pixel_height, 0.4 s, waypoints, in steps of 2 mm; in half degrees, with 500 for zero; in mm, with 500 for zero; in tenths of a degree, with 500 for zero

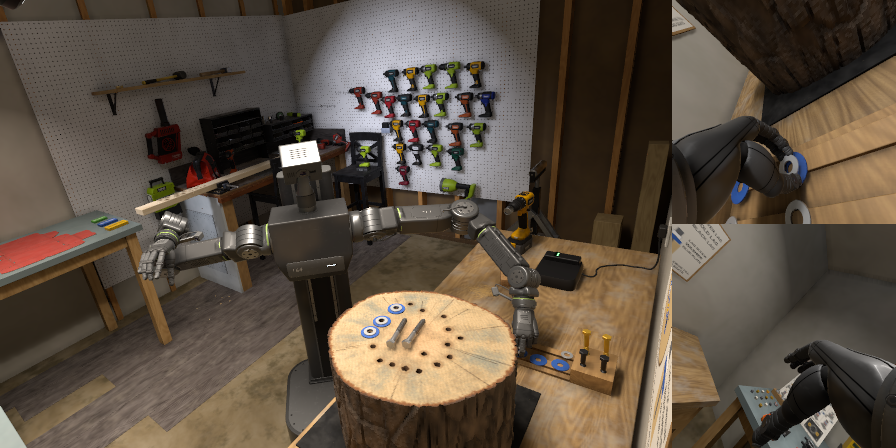R -498 466 896, 5 77 -64, 5 -64 -76, 81, tips 13 -10 103, 18 89 104, 3 90 105, -11 90 102, -24 88 86. L 420 835 934, 0 100 0, 33 0 94, 22, tips 13 -20 105, 19 -54 105, 6 -56 105, -8 -35 49, -18 -35 44. Base. Camera 1566, -5 38 92, 99 12 0

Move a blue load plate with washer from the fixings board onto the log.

R163278550t500500500 L517348365500500500505t500502500i500497500m500497500r500500500l500500500 B500500500
